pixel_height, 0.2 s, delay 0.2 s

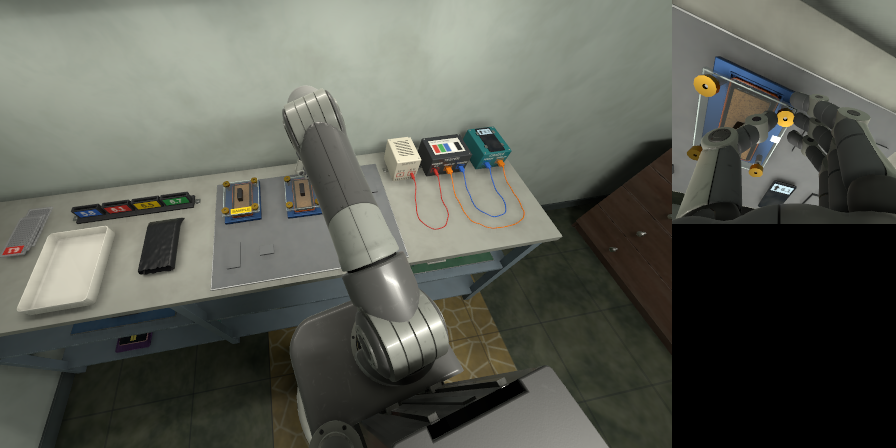R -89 824 767, 0 100 -1, 86 1 52, 20, tips 0 -21 175, 30 16 176, 0 23 178, -30 16 177. Camera 895, 0 84 54, 100 0 0

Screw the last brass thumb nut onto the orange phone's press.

R313172071500595499485t500506498i500501500m500492498r500500500
